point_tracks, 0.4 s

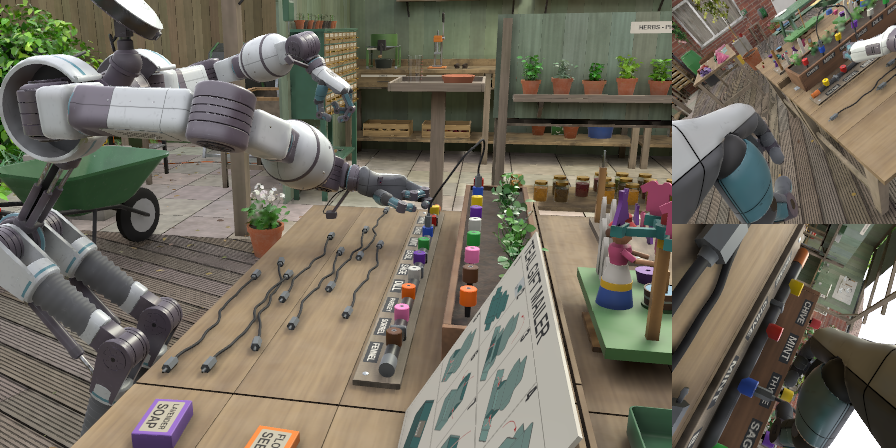R 201 -40 1561, 63 40 -66, 76 -19 62, 12, tips 24 35 133, 26 81 135, 9 55 92. L -4 -311 2029, -1 97 26, -93 -10 36, 9, tips 24 -37 133, 26 -79 135, 9 -54 93. Base. Camera 499, -1 -96 -28
0: (385.8, 187.2, 1.641)
1: (416.2, 206.9, 1.551)
2: (425.5, 204.6, 1.571)
3: (0.024, 0.035, 0.133)
4: (0.026, 0.081, 0.135)
5: (0.009, 0.055, 0.092)
10: (334.0, 80.8, 1.997)
11: (329.4, 120.8, 2.034)
12: (338.1, 121.2, 2.023)
13: (0.024, -0.037, 0.133)
14: (0.026, -0.079, 0.135)
15: (0.009, -0.054, 0.093)
base: (0.000, 0.000, 0.000)

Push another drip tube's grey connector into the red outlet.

0: (357.4, 156.5, 1.637)
1: (382.3, 180.9, 1.551)
2: (392.0, 179.1, 1.568)
3: (0.024, 0.036, 0.134)
4: (0.026, 0.080, 0.135)
5: (0.009, 0.055, 0.093)
10: (338.7, 86.9, 1.895)
11: (333.0, 129.1, 1.926)
12: (342.5, 129.6, 1.916)
14: (0.026, -0.080, 0.136)
